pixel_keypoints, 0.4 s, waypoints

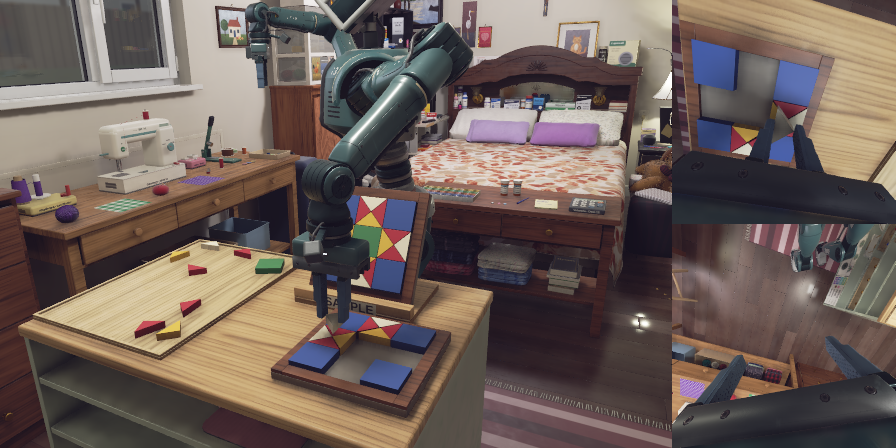R -235 -451 1679, 3 95 31, 4 31 -95, 110. L -5 138 824, 3 95 31, -88 -12 46, 27. Base. Camera 461, -3 -95 -31

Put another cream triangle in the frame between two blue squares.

R424230500 L554538449542645450567654451
